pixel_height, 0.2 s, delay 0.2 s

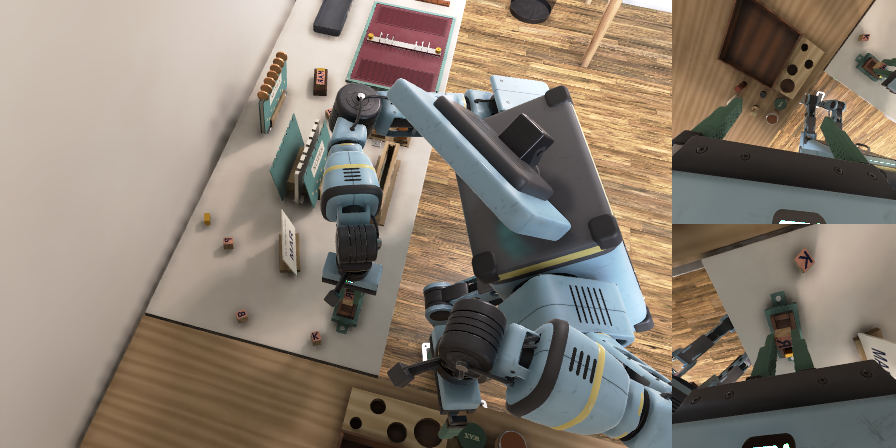R 82 1159 596, 0 100 0, -97 0 26, 21. L 200 902 306, 0 100 0, -5 0 100, 110. Base. Camera 1238, 4 83 56, 100 -5 0

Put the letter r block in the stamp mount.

R348297073500499500480 L440391336 B500500500
